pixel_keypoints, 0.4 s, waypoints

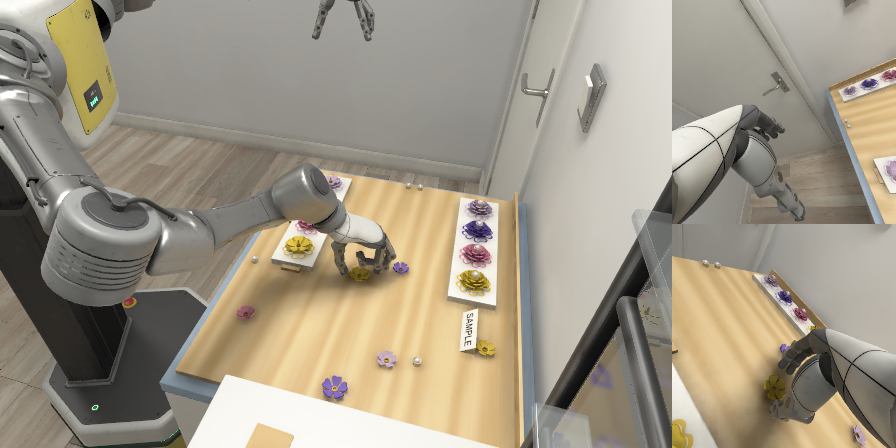R 48 83 935, -1 77 64, 99 -8 11, 49, tips 13 18 134, 26 84 135, 7 83 135, -11 44 71. L 14 -448 1117, -1 77 64, -100 4 -8, 104, tips 9 10 133, 25 -112 135, 6 -113 135, -11 -113 131. Base. Camera 702, 1 -77 -64

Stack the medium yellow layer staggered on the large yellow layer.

R525500512508571511537567510t501505500i500496500m500495500r500500500 L506139500 B500500500
